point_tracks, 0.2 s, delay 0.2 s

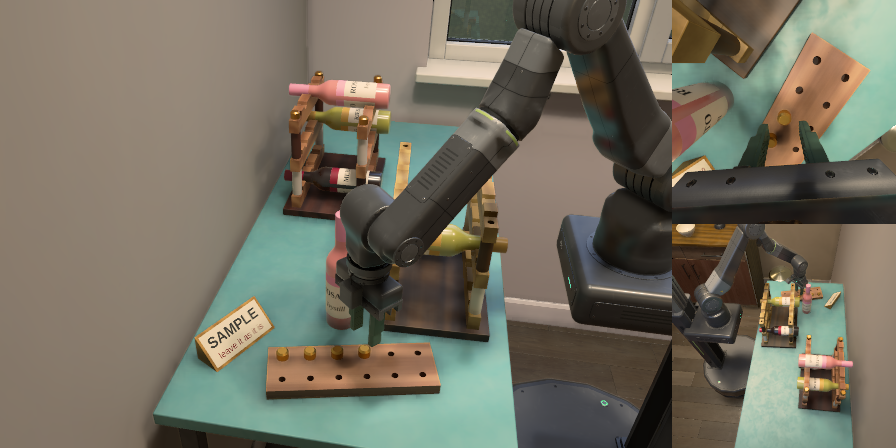R 49 175 967, -1 83 56, 60 45 -66, 36. Base. Camera 757, 1 -83 -55
0: (367.9, 271.8, 0.901)
1: (354.1, 319.4, 0.986)
2: (375.6, 339.0, 0.949)
base: (0.000, 0.000, 0.000)

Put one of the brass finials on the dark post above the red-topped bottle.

0: (366.8, 289.8, 0.919)
1: (353.3, 335.0, 1.005)
2: (374.4, 354.7, 0.967)
